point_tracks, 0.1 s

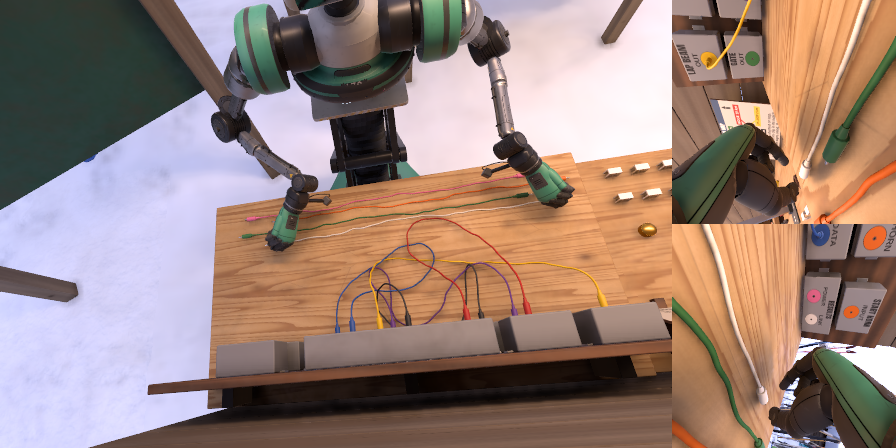R -193 52 1087, -66 35 67, 10 92 -38, 14, tips 15 27 125, 15 67 125, 6 43 74, -10 40 66, -21 39 59. L 626 -82 981, 87 10 48, -11 -92 38, 13, tips 15 -27 124, 15 -67 125, 6 -43 74, -10 -41 66, -21 -39 60. Base. Camera 1021, -18 -35 -92
0: (295.1, 226.7, 1.007)
1: (272.2, 234.8, 1.094)
2: (272.6, 245.1, 1.081)
3: (0.015, 0.027, 0.125)
4: (0.015, 0.067, 0.125)
5: (0.006, 0.043, 0.074)
6: (-0.010, 0.040, 0.066)
7: (-0.021, 0.039, 0.059)
10: (533.7, 187.2, 0.923)
11: (557.7, 188.3, 0.987)
12: (561.8, 198.8, 0.974)
13: (0.015, -0.027, 0.124)
14: (0.015, -0.067, 0.125)
15: (0.006, -0.043, 0.074)
16: (-0.010, -0.041, 0.066)
17: (-0.021, -0.039, 0.060)
base: (0.000, 0.000, 0.000)

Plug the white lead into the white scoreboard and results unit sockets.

0: (296.0, 227.8, 1.019)
1: (273.0, 236.8, 1.103)
2: (273.3, 244.5, 1.094)
3: (0.015, 0.032, 0.124)
4: (0.016, 0.063, 0.124)
5: (0.006, 0.044, 0.074)
7: (-0.021, 0.040, 0.059)
10: (531.7, 188.7, 0.934)
11: (555.8, 190.6, 0.996)
12: (559.1, 199.3, 0.986)
13: (0.015, -0.030, 0.124)
14: (0.015, -0.065, 0.125)
16: (-0.010, -0.041, 0.065)
17: (-0.022, -0.040, 0.059)
